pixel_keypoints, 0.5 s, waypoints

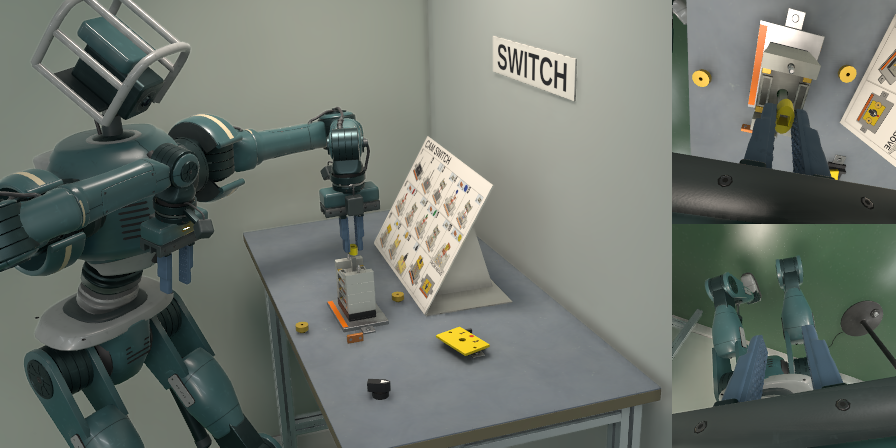R -270 95 1411, -8 90 43, -57 32 -76, 33. L 34 41 1689, 7 93 35, 96 -16 21, 16. Base. Camera 1586, -7 -93 -35

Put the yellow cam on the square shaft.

L512453502521536501511538502 B500500500
